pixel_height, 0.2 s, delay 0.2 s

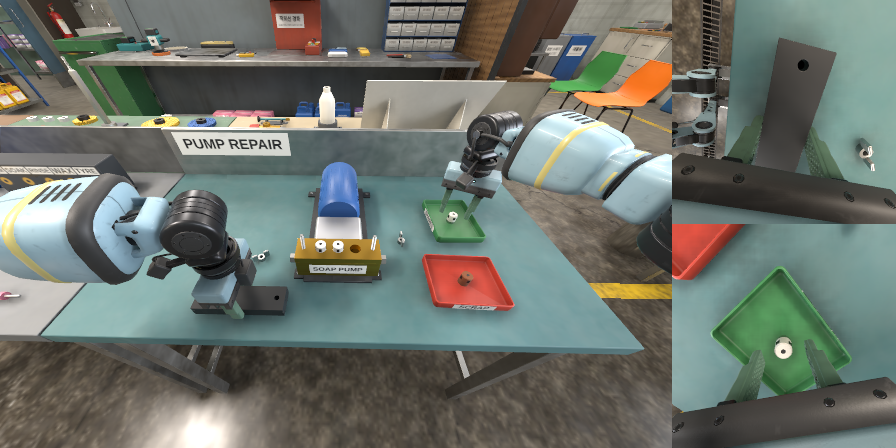R 315 393 444, 0 100 -2, -89 1 46, 50. L -187 419 210, -1 100 -1, 2 1 100, 50. Base. Head 0 45. Camera 437, 0 71 71, 100 0 0

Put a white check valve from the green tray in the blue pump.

R453213033500500500500 L241298016500500500490
